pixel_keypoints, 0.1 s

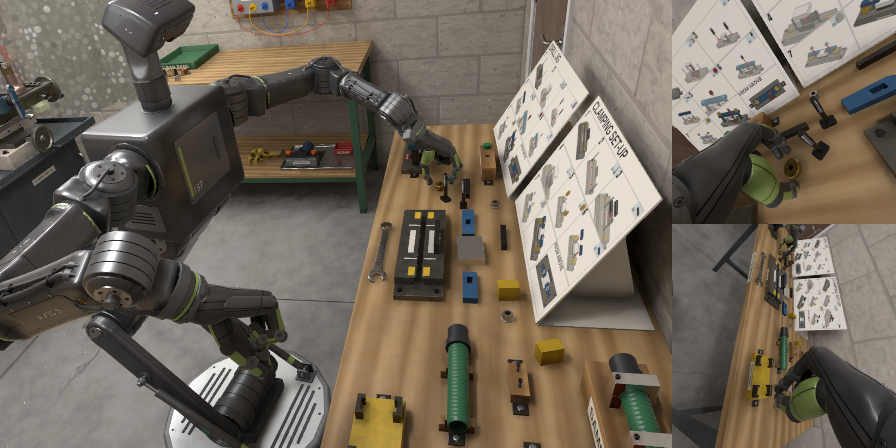R -90 179 670, 37 90 23, 69 -43 59, 0, tips 14 37 123, 19 48 125, 6 44 68, -10 41 60, -22 40 55. L 270 -117 1358, 12 83 54, -99 11 5, 38, tips 15 -20 124, 24 -74 125, 6 -73 126, -10 -40 66, -22 -40 59. Base. Camera 703, -12 -83 -54

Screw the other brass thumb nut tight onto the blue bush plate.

R390585500423714500435700500t501503499i500502500m500500500r500500500l501500501 L602374505593439504612436505t500495500i500503500m500505500r500500500l500500500 B500500500
